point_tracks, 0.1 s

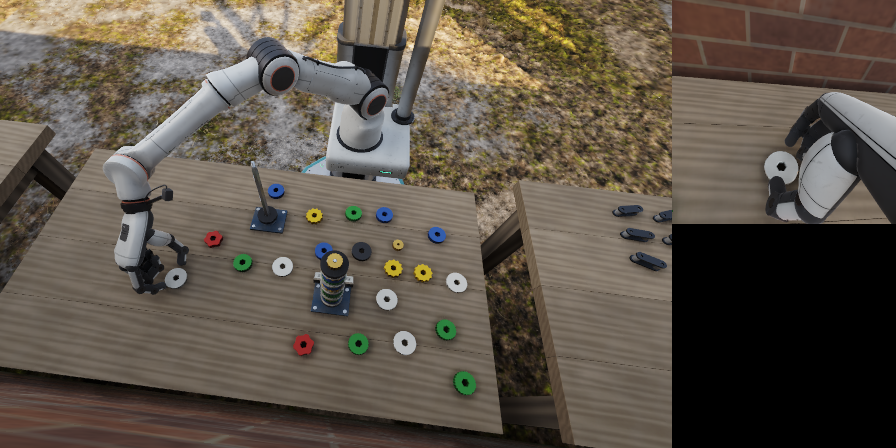R -436 136 850, 35 62 70, -45 77 -46, 33, tips 22 29 161, 22 104 162, 9 62 105, -14 57 93, -30 56 84. Base. Camera 853, 4 -49 -87
0: (137.4, 248.4, 0.766)
1: (179.2, 265.5, 0.862)
2: (165.6, 282.2, 0.838)
3: (0.022, 0.029, 0.161)
4: (0.022, 0.104, 0.162)
5: (0.009, 0.062, 0.105)
6: (-0.014, 0.057, 0.093)
7: (-0.030, 0.056, 0.084)
base: (0.000, 0.000, 0.000)

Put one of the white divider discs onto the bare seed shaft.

0: (137.8, 248.9, 0.767)
1: (179.3, 266.0, 0.863)
2: (165.7, 282.6, 0.839)
3: (0.022, 0.028, 0.161)
4: (0.021, 0.104, 0.162)
